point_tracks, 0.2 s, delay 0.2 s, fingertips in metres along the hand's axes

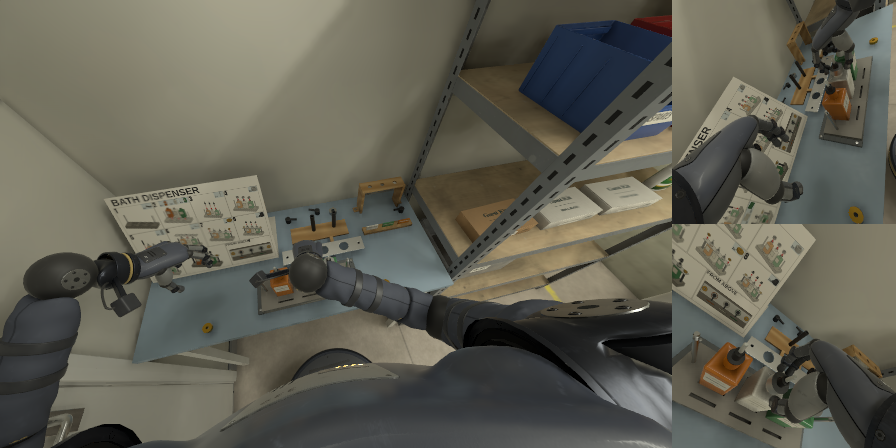R -89 123 645, 0 57 82, -21 -80 56, 36, tips 15 22 124, 24 73 125, 6 73 125, -10 40 66, -22 39 60. L -351 125 551, 0 57 82, -52 70 -49, 62, tips 15 -8 125, 24 -85 125, 6 -85 125, -10 -40 66, -21 -39 60. Base. Camera 738, 0 -58 -82
0: (298.2, 245.3, 0.546)
1: (305.3, 274.8, 0.629)
2: (302.6, 257.1, 0.660)
3 thumb: (0.015, 0.022, 0.124)
4 index: (0.024, 0.073, 0.125)
5 middle: (0.006, 0.073, 0.125)
6 ring: (-0.010, 0.040, 0.066)
7 little: (-0.022, 0.039, 0.060)
10: (161.0, 250.9, 0.452)
11: (177.8, 287.8, 0.531)
12: (205.5, 260.8, 0.571)
13 thumb: (0.015, -0.008, 0.125)
14 index: (0.024, -0.085, 0.125)
15 middle: (0.006, -0.085, 0.125)
16 ring: (-0.010, -0.040, 0.066)
17 little: (-0.021, -0.039, 0.060)
base: (0.000, 0.000, 0.000)

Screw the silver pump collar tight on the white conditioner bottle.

0: (298.6, 244.8, 0.547)
1: (306.5, 269.8, 0.637)
2: (301.8, 261.1, 0.653)
3 thumb: (0.015, 0.034, 0.124)
4 index: (0.024, 0.059, 0.125)
5 middle: (0.006, 0.059, 0.125)
7 little: (-0.021, 0.039, 0.059)
10: (161.4, 250.5, 0.452)
11: (178.1, 287.4, 0.531)
12: (205.7, 260.5, 0.571)
13 thumb: (0.015, -0.009, 0.125)
14 index: (0.024, -0.086, 0.125)
